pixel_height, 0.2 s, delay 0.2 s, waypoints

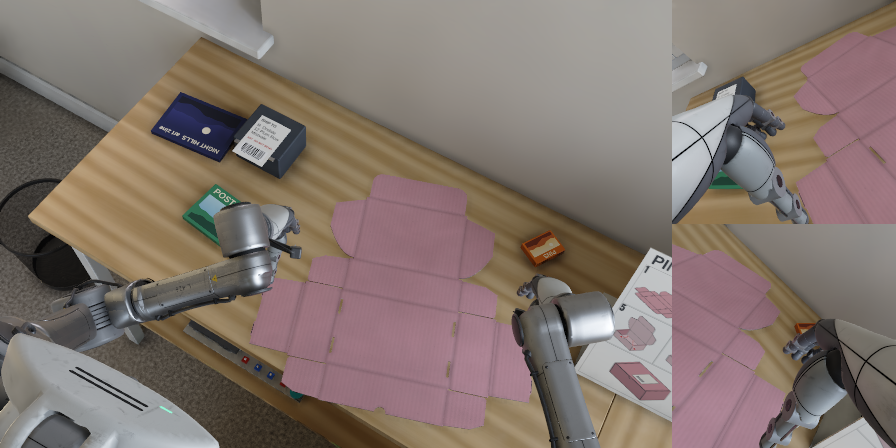R 381 1211 498, -14 98 -11, 20 14 97, 104, tips 9 -10 133, 25 112 135, 6 113 135, -11 113 131. L -67 1194 621, 6 99 -15, -25 -13 -96, 104, tips 9 10 133, 25 -112 135, 6 -113 135, -11 -113 131. Base. Camera 1323, 2 87 50, 100 -3 0

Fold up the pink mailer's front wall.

R524318112t500500500i500500500m500500500r500500500 L289271111499496500500
